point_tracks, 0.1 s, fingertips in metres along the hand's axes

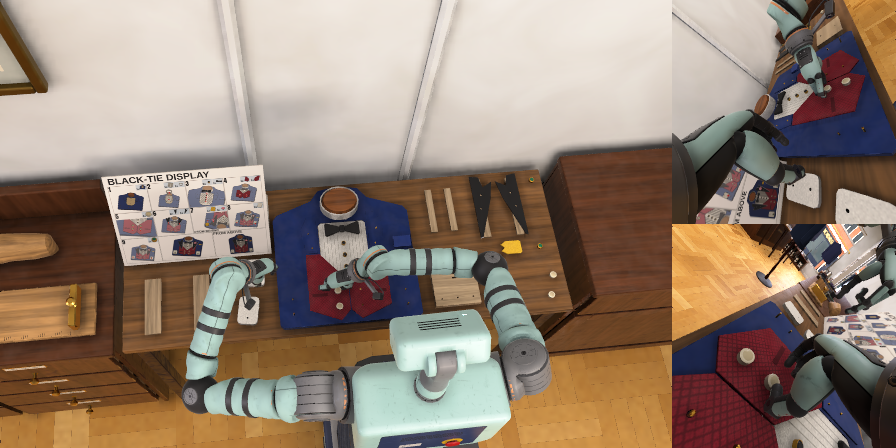R -1 182 1958, -9 37 93, -99 6 -12, 17, tips 14 19 90, 14 60 91, 5 37 62. L -186 143 1855, -3 40 91, -72 62 -30, 21, tips 13 -16 105, 13 -62 106, 6 -36 62. Base. Camera 2761, 3 -40 -91
0: (338.3, 275.4, 1.846)
1: (341.0, 287.5, 1.960)
2: (327.9, 288.5, 1.955)
3 thumb: (0.014, 0.019, 0.090)
4 index: (0.014, 0.060, 0.091)
5 middle: (0.005, 0.037, 0.062)
10: (262.0, 260.9, 1.746)
11: (259.1, 281.9, 1.849)
12: (270.7, 271.9, 1.861)
13 thumb: (0.013, -0.016, 0.105)
14 index: (0.013, -0.062, 0.106)
15 middle: (0.006, -0.036, 0.062)
base: (0.000, 0.000, 0.000)

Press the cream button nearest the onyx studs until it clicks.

0: (334.1, 275.8, 1.845)
1: (337.0, 288.0, 1.959)
2: (323.9, 288.9, 1.954)
4 index: (0.014, 0.060, 0.092)
10: (261.9, 260.9, 1.746)
11: (258.9, 281.9, 1.849)
12: (270.6, 271.9, 1.862)
13 thumb: (0.012, -0.016, 0.105)
